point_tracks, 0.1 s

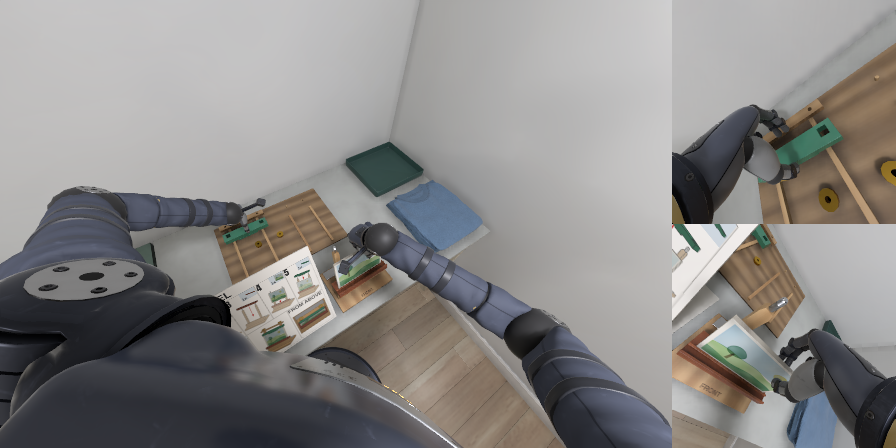R 88 83 701, 30 52 80, -55 -59 59, 25, tips 16 27 124, 23 67 126, 7 67 125, -10 40 64, -21 39 59. L -367 1 900, 0 57 82, 51 70 -49, 52, tips 15 -14 124, 24 -80 125, 6 -80 125, -10 -40 66, -21 -39 60. Base. Head 22 55. Camera 1587, 0 -57 -82
0: (354.3, 230.7, 0.605)
1: (367.8, 254.4, 0.688)
2: (358.7, 244.9, 0.715)
3: (0.016, 0.027, 0.124)
4: (0.023, 0.067, 0.126)
5: (0.007, 0.067, 0.125)
6: (-0.010, 0.040, 0.064)
7: (-0.021, 0.039, 0.059)
10: (232.6, 203.9, 0.802)
11: (246.7, 229.6, 0.883)
12: (241.1, 217.0, 0.918)
13: (0.015, -0.014, 0.124)
14: (0.024, -0.080, 0.125)
15: (0.006, -0.080, 0.125)
16: (-0.010, -0.040, 0.066)
17: (-0.021, -0.039, 0.060)
base: (0.000, 0.000, 0.000)
head: (0.385, 0.959)

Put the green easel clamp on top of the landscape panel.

0: (354.3, 230.6, 0.605)
1: (367.8, 254.4, 0.688)
2: (358.7, 244.9, 0.715)
4: (0.023, 0.068, 0.126)
6: (-0.010, 0.040, 0.066)
7: (-0.021, 0.039, 0.060)
10: (232.6, 204.0, 0.802)
11: (246.6, 229.6, 0.882)
12: (241.0, 217.0, 0.918)
head: (0.382, 0.960)
